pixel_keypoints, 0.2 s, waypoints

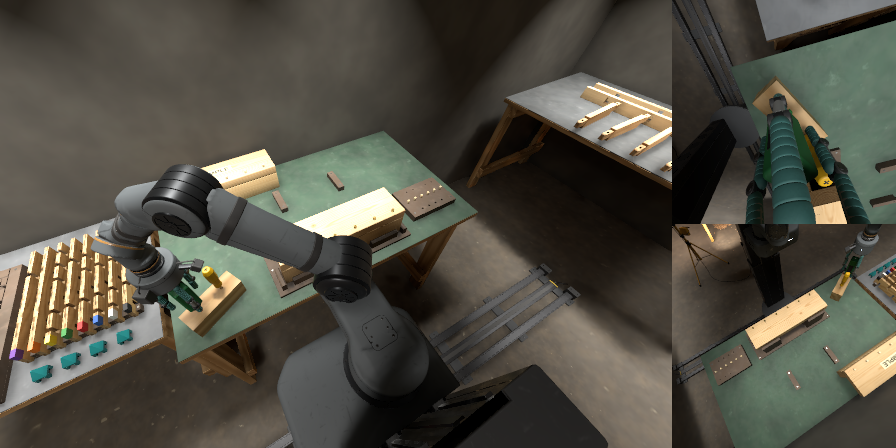R -421 215 749, 0 62 78, -84 -43 34, 74. Base. Camera 866, 0 -62 -78

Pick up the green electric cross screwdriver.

R331583499363624499342598499 B500500500
